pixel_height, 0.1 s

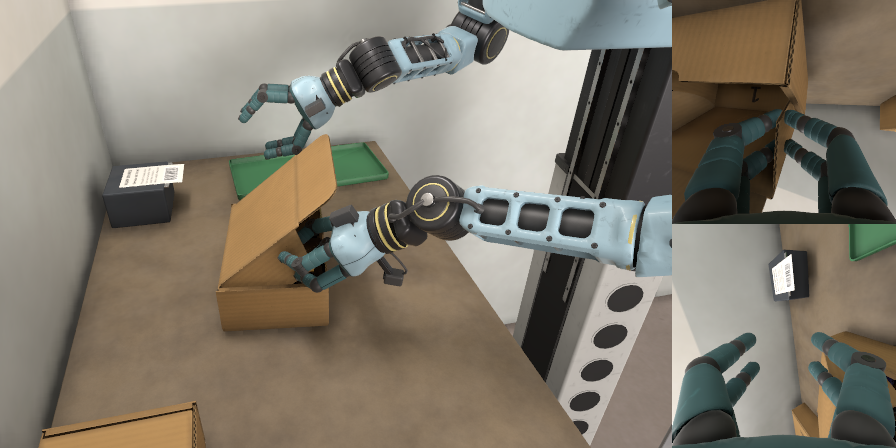R -131 358 827, -87 48 -8, 48 88 -3, 57, tips 18 -37 131, 19 36 131, -19 36 131, -19 -36 131. L -60 441 571, -83 52 21, -17 12 -98, 0, tips 19 6 127, 19 -6 129, -19 -6 128, -19 6 127. Base. Camera 554, 0 55 83, 100 1 0

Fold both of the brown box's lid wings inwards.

R246128207509495467501t500500500i500501500m500500500r500500500 L293262113500501501500t500486493i500535469m500534469r500472481 B500500500
